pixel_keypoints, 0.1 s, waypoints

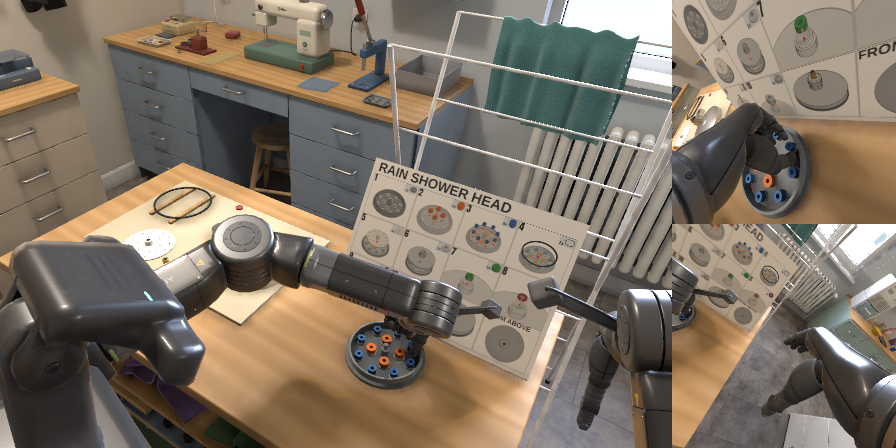R 314 192 597, -4 81 58, 55 -47 69, 96, tips 15 -12 123, 21 106 124, 4 106 125, -13 107 122, -28 104 102. L 144 222 931, -4 81 59, 10 59 -80, 11, tips 15 -28 125, 15 -65 125, 6 -43 74, -10 -40 66, -22 -39 59. Base. Camera 748, 3 -81 -58

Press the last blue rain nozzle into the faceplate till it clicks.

R795630500747788500765689500 L583602488576683487573661492t500500500i499499501m500500500r500500500l500500500 B500500500
